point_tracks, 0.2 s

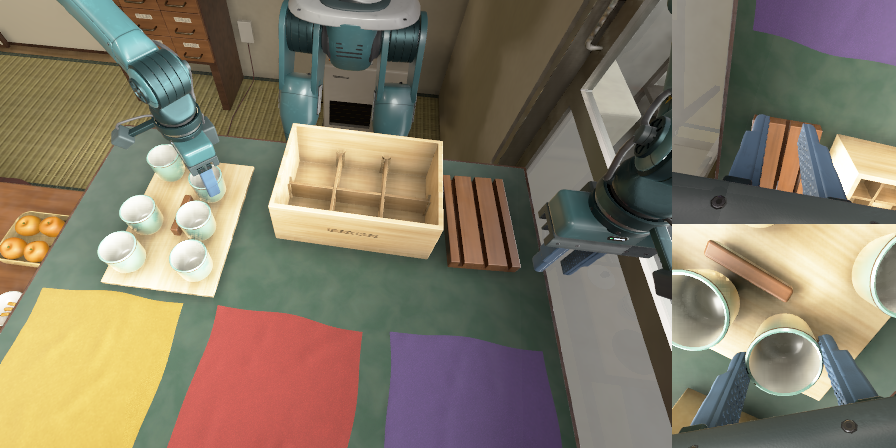R -242 -86 662, -3 52 85, -59 -70 41, 58. L 285 50 467, -2 52 85, -99 -12 5, 26. Base. Camera 1342, 2 -52 -85
0: (181.7, 127.5, 0.560)
1: (213.2, 190.4, 0.646)
2: (194.2, 163.0, 0.678)
10: (618.9, 210.6, 0.365)
11: (536.7, 259.5, 0.468)
12: (572.9, 263.9, 0.466)
base: (0.000, 0.000, 0.000)

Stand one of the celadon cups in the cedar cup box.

0: (176.9, 117.1, 0.542)
1: (208.6, 181.1, 0.630)
2: (192.0, 157.2, 0.658)
10: (619.0, 210.4, 0.365)
11: (536.8, 259.4, 0.468)
12: (573.0, 263.8, 0.466)
